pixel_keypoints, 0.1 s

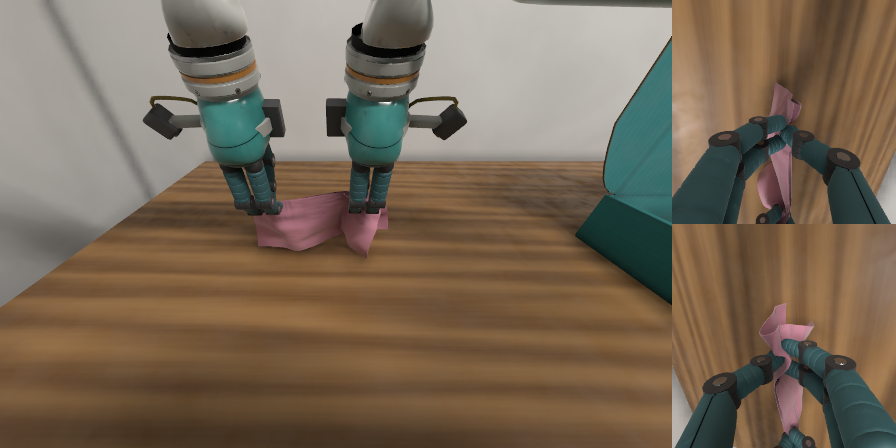R 36 -35 311, 0 57 82, -1 82 -57, 0, tips 0 -8 145, 12 4 147, -12 4 147. L -94 -33 310, 0 58 82, -1 -82 58, 0, tips 0 6 146, 12 -6 147, -12 -5 147. Base. Head 0 35. Camera 1055, 0 -82 -57

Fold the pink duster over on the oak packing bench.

R539360479t500525486i500479489m500480489 L398361475432471488429492478t500474484i500519490m500521488 B500500500
